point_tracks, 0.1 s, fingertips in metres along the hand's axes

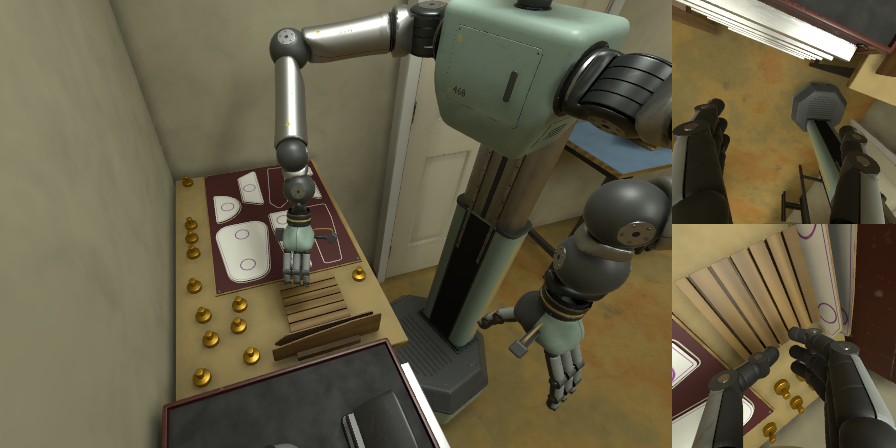R -95 138 916, -3 95 30, -4 30 -95, 11, tips 0 -15 144, 23 14 146, 0 14 146, -23 14 146. L 310 219 598, -1 73 68, -55 -57 61, 126, tips 0 76 145, 23 -74 147, 0 -74 147, -23 -74 147. Base. Camera 1676, 2 -74 -67
0: (297.9, 232.7, 0.880)
1: (298.6, 274.4, 0.931)
2: (296.9, 279.7, 0.902)
3 thumb: (0.000, -0.015, 0.144)
4 index: (0.023, 0.014, 0.146)
5 middle: (0.000, 0.014, 0.146)
6 ring: (-0.023, 0.014, 0.146)
10: (550.6, 314.0, 0.516)
11: (485.3, 322.0, 0.642)
12: (561.5, 391.8, 0.553)
13 thumb: (0.000, 0.076, 0.145)
14 index: (0.023, -0.074, 0.147)
15 middle: (0.000, -0.074, 0.147)
16 ring: (-0.023, -0.074, 0.147)
base: (0.000, 0.000, 0.000)

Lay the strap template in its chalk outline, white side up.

0: (304.8, 248.9, 0.857)
1: (309.2, 293.5, 0.895)
2: (310.4, 298.2, 0.865)
3 thumb: (0.000, -0.016, 0.145)
6 ring: (-0.023, 0.014, 0.147)
10: (550.4, 314.3, 0.516)
11: (485.1, 322.2, 0.642)
12: (561.3, 392.1, 0.553)
